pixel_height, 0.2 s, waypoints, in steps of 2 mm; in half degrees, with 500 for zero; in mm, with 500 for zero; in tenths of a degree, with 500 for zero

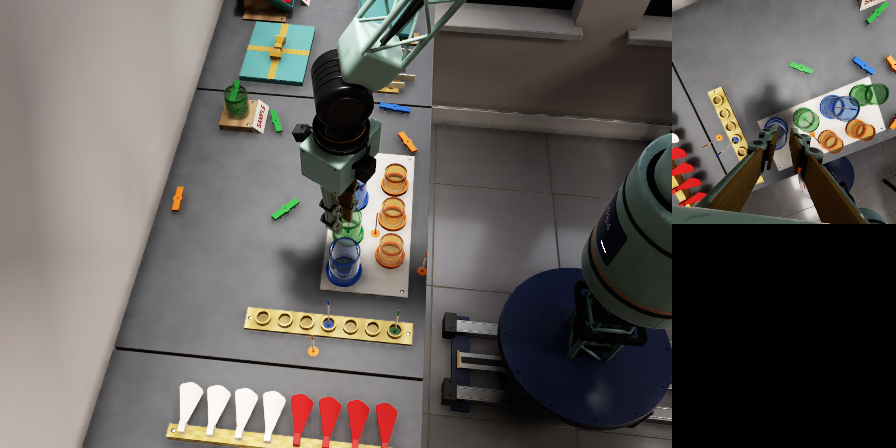R 10 996 672, 0 100 2, 59 -1 81, 23. Base. Camera 1979, 0 84 55, 100 0 0

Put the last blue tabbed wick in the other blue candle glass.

R334241491498500500500 B500500500
